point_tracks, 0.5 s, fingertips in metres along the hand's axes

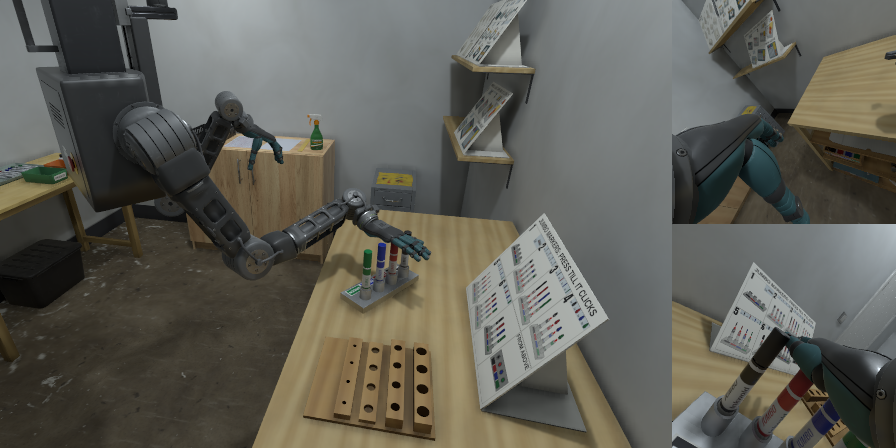R 179 112 1073, 29 95 8, 61 -12 -78, 30, tips 56 104 74, 26 144 97, 4 153 102, -18 145 98. L -235 -203 1294, -2 90 44, -76 28 -59, 96, tips 15 12 123, 21 -106 124, 4 -106 125, -13 -107 122. Camera 669, 2 -90 -44
0: (387.4, 221.9, 1.064)
1: (392.8, 263.5, 1.093)
2: (406.0, 262.8, 1.054)
3 thumb: (0.056, 0.104, 0.074)
4 index: (0.026, 0.144, 0.097)
5 middle: (0.004, 0.153, 0.102)
6 ring: (-0.018, 0.145, 0.098)
10: (262.5, 126.4, 1.241)
11: (249.5, 165.8, 1.260)
12: (279.4, 159.3, 1.329)
13 thumb: (0.015, 0.012, 0.123)
14 index: (0.021, -0.106, 0.124)
15 middle: (0.004, -0.106, 0.125)
16 ring: (-0.013, -0.107, 0.122)

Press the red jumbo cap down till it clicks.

0: (384.4, 228.7, 1.071)
1: (389.3, 270.1, 1.098)
2: (402.4, 269.6, 1.060)
6 ring: (-0.017, 0.145, 0.098)
10: (261.6, 126.6, 1.241)
11: (248.6, 165.9, 1.260)
12: (278.5, 159.5, 1.329)
